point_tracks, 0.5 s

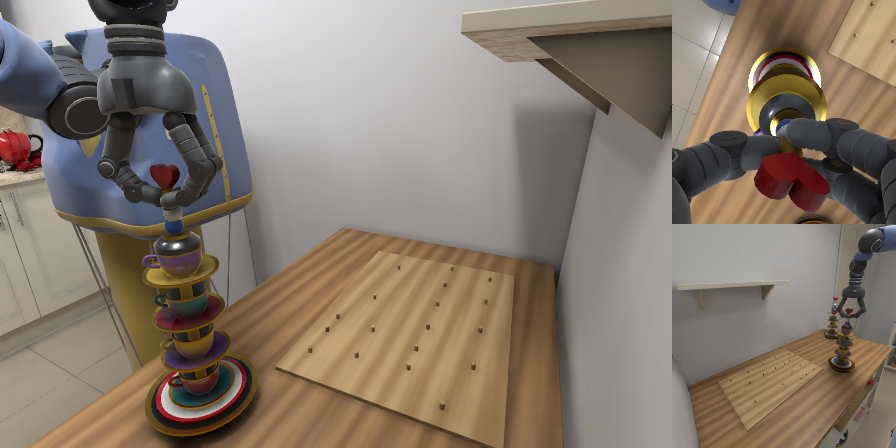R -221 -26 477, 2 94 35, 100 1 -9, 1, tips 0 -13 158, 15 11 159, -15 12 160. Base. Camera 475, -1 -94 -35
0: (148.2, 107.3, 0.435)
1: (158.8, 203.0, 0.478)
2: (174.4, 203.1, 0.476)
3: (0.000, -0.013, 0.158)
4: (0.015, 0.011, 0.159)
5: (-0.015, 0.012, 0.160)
base: (0.000, 0.000, 0.000)

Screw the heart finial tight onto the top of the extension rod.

0: (150.7, 106.8, 0.438)
1: (164.7, 200.8, 0.485)
2: (172.7, 203.2, 0.474)
3: (0.000, -0.002, 0.151)
4: (0.015, 0.002, 0.155)
5: (-0.015, 0.002, 0.155)
